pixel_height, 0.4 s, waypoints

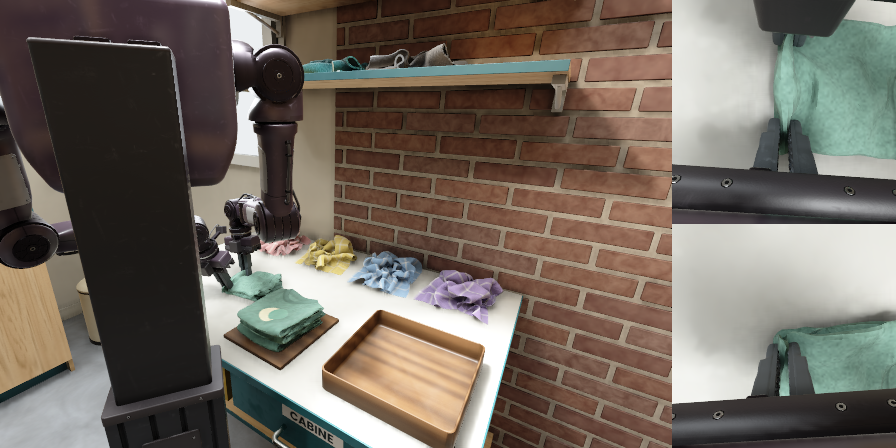R -287 510 1013, 9 99 -12, 90 -13 -41, 8. L -324 509 925, 26 93 27, 90 -14 -41, 8. Base. Camera 530, 0 32 95, 100 -1 0

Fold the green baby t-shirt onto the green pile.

R246272017500500500499 L226285016499500500499 B500500500
